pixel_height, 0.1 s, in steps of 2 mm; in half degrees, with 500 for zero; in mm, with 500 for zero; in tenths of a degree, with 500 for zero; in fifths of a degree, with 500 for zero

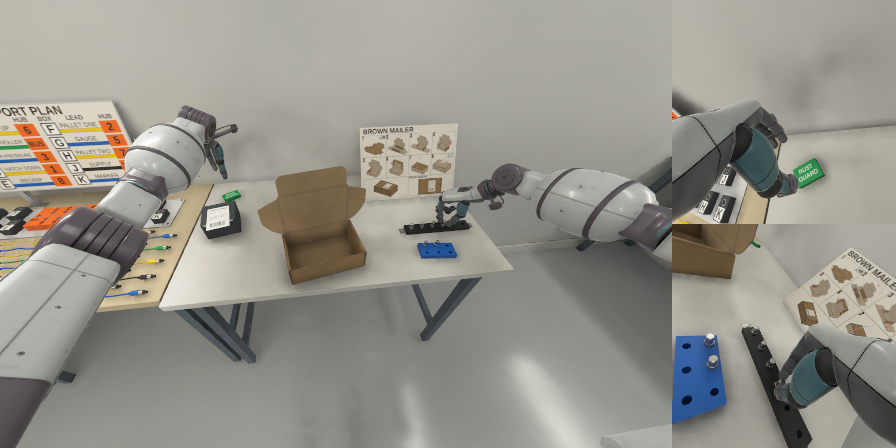R 413 589 610, 1 100 0, -73 0 68, 0, tips 21 42 153, 24 71 155, 8 54 93. L -465 486 797, 1 100 0, 58 0 -81, 61, tips 21 -17 153, 30 -99 154, 6 -99 154. Base. Head -7 45. Camera 1483, 0 71 71, 100 0 0

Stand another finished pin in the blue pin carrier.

R444219447500500500499t501514496i502485495m500500496 L220169498500500500501t500500500i500500500 B500500500
